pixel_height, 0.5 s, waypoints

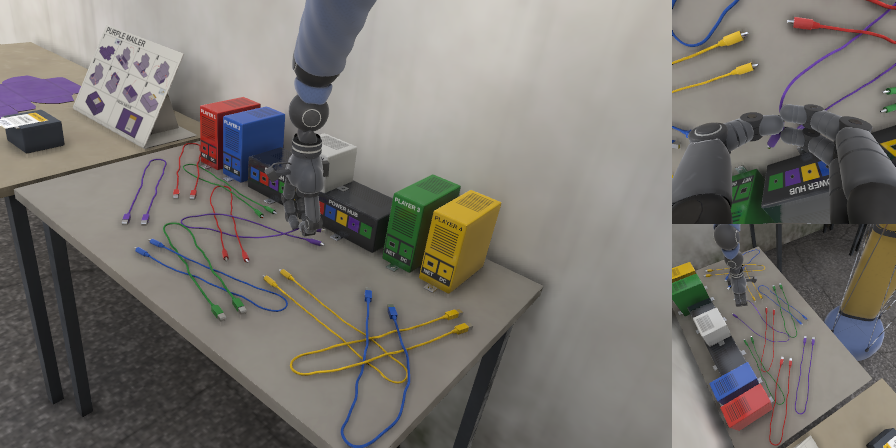R -9 598 1017, 3 100 3, -40 -2 92, 0, tips 0 -12 158, 15 5 160, -15 7 160. Base. Camera 673, 5 50 87, 99 -11 0

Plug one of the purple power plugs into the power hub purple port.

R313234071501422492500t500504498i500498499m500497499 B500500500
